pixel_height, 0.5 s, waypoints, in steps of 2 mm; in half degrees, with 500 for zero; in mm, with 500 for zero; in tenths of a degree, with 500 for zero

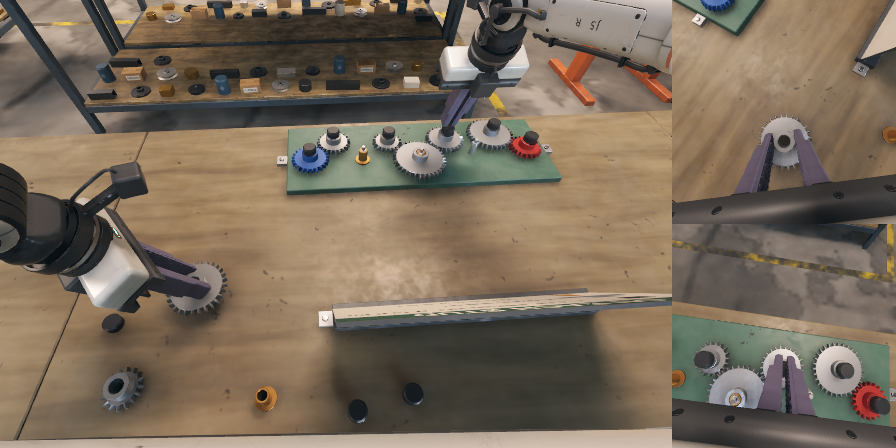R 233 410 567, -2 94 35, 100 -1 6, 6. L -209 431 213, 24 94 23, 69 0 -72, 31. Base. Camera 1303, 0 81 59, 100 0 0

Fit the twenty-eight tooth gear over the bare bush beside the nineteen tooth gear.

R448122441499500500502 L229215470500488500469 B500500500
